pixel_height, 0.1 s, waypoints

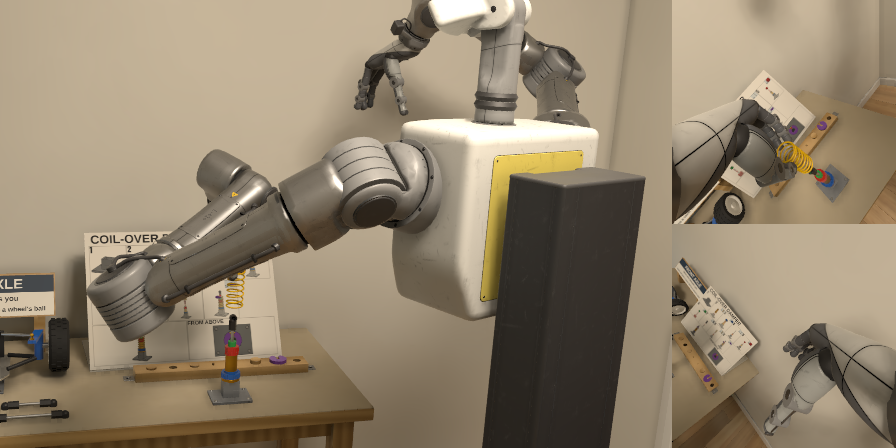R 102 150 1877, 0 100 0, -65 0 76, 104, tips 9 -10 133, 25 112 135, 7 113 135, -11 113 131. L -166 468 1688, -1 100 1, -4 1 -100, 29, tips 15 -28 134, 26 -73 135, 7 -72 135, -11 -47 60. Base. Camera 734, 1 21 98, 100 -6 0

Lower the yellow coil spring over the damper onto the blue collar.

R380105584t500500500 L233272260499501500486t500490498i499505499m500503498r500501500 B501500500
